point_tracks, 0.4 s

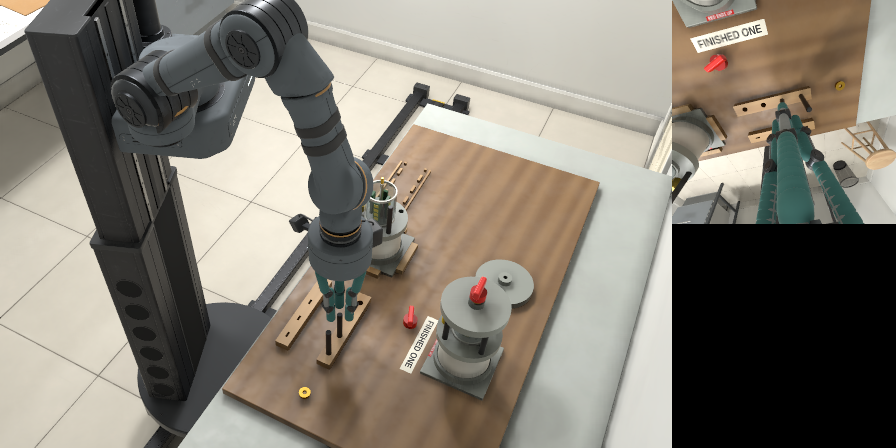R 7 149 1191, 0 69 72, 3 72 -69, 21. Base. Camera 1070, 0 -70 -72
0: (339.2, 264.1, 1.105)
1: (338.4, 299.6, 1.205)
2: (339.3, 318.5, 1.177)
base: (0.000, 0.000, 0.000)

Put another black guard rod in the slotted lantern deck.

0: (338.9, 270.6, 1.117)
1: (338.1, 305.3, 1.217)
2: (339.0, 324.1, 1.189)
